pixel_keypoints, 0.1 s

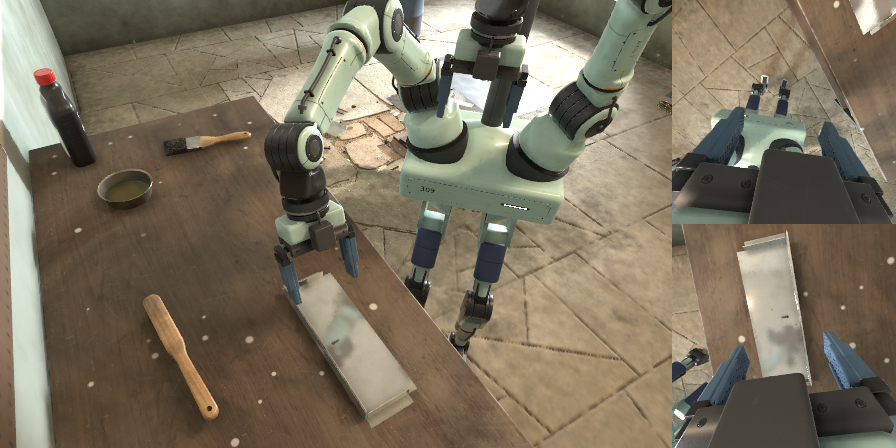R -20 91 738, 17 88 44, -86 35 -37, 94. L 224 -181 750, 0 71 70, -96 -21 21, 94. Camera 1583, 0 -71 -70

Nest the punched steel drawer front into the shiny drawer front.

R477453494522535495460576495 L654223500
